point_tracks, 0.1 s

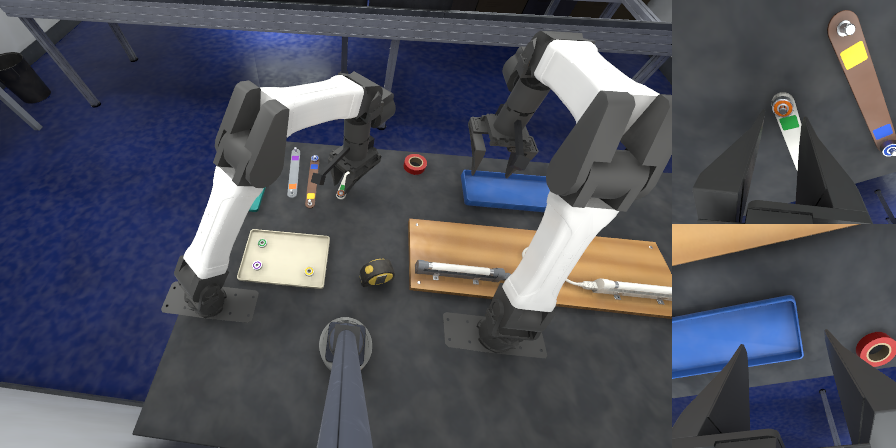R 358 -120 671, -2 54 84, -100 -9 3, 75. L 13 -97 749, 0 51 86, -68 -63 38, 36. Camera 630, 0 -52 -85
0: (519.0, 128.7, 0.570)
1: (511.2, 172.7, 0.670)
2: (469.4, 169.1, 0.673)
10: (340.9, 151.4, 0.647)
11: (332.8, 179.0, 0.760)
12: (347.6, 191.6, 0.739)

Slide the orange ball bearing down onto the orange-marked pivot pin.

10: (340.9, 152.8, 0.650)
11: (332.8, 180.1, 0.763)
12: (347.6, 192.6, 0.742)
